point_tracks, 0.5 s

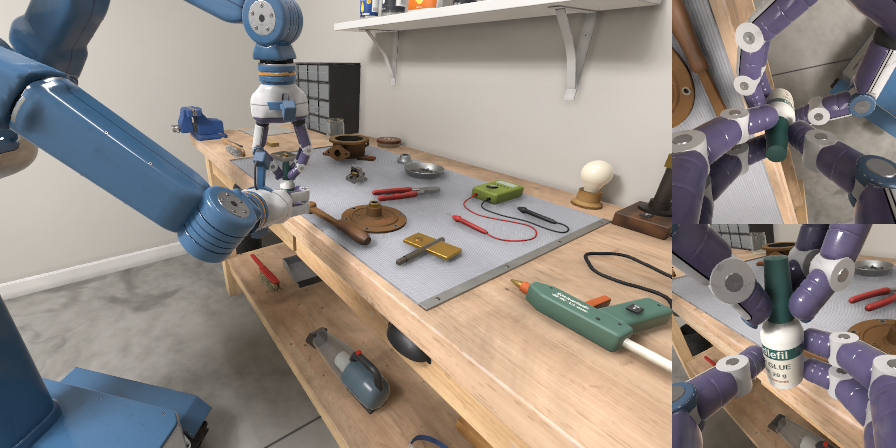R -91 -52 637, 22 -23 95, 97 10 -20, 21, tips 0 -20 145, 12 19 146, -12 19 146. L -94 -97 620, -1 88 47, -96 13 -26, 6, tips 0 10 145, 12 -12 146, -12 -13 146. Camera 305, 0 -90 -43
0: (257.8, 206.5, 0.523)
1: (275.6, 193.8, 0.641)
2: (296.7, 195.6, 0.633)
3: (0.000, -0.020, 0.145)
4: (0.012, 0.019, 0.146)
5: (-0.012, 0.019, 0.146)
10: (278.3, 99.5, 0.563)
11: (275.9, 170.0, 0.617)
12: (290.1, 168.8, 0.624)
13: (0.000, 0.010, 0.145)
14: (0.012, -0.012, 0.146)
15: (-0.012, -0.013, 0.146)

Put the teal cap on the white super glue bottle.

0: (257.7, 206.9, 0.523)
1: (279.2, 194.3, 0.640)
2: (292.8, 195.6, 0.634)
3: (0.000, -0.005, 0.139)
4: (0.012, 0.006, 0.142)
5: (-0.012, 0.008, 0.142)
10: (279.5, 99.3, 0.568)
11: (280.6, 167.5, 0.631)
12: (287.6, 170.1, 0.619)
13: (0.000, 0.001, 0.141)
14: (0.012, -0.005, 0.143)
15: (-0.012, -0.004, 0.143)
